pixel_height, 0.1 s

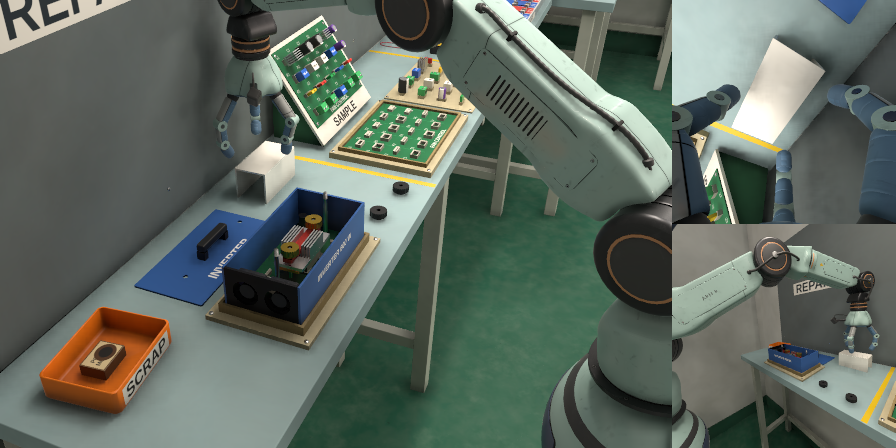R -131 530 1071, 0 100 0, -92 0 39, 90, tips 0 -53 147, 46 27 147, -45 26 147. Base. Camera 613, 0 54 84, 100 0 0

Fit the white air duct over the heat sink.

R257150064500500500501t500500500i500500500m499500500 B500500500
